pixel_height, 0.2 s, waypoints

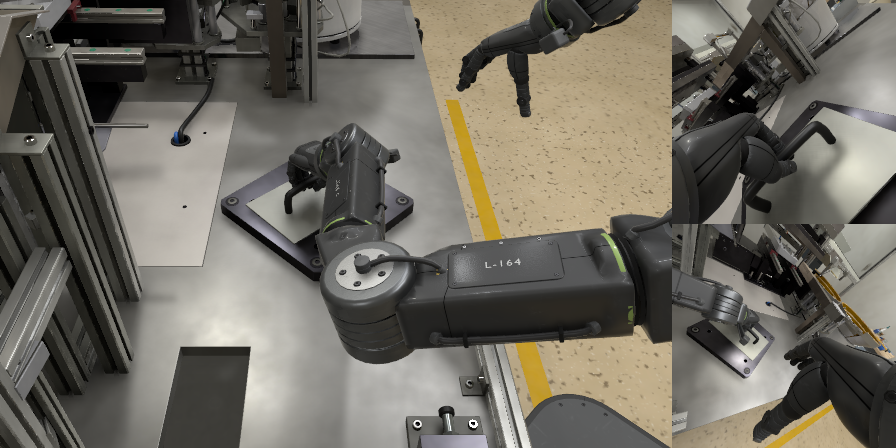R 221 409 710, 0 100 0, -71 0 70, 81, tips 13 -10 103, 18 89 104, 3 90 105, -11 90 102, -24 88 86. L -28 626 790, -13 97 21, 53 25 -81, 0, tips 13 -32 104, 16 -46 106, 3 -40 103, -10 -39 102, -24 -42 92. Camera 683, 1 67 74, 100 -1 0

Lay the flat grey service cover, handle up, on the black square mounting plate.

R492095274500500500500 L314182056500500500501t500503500i500496500m500494501r500495500l500495500
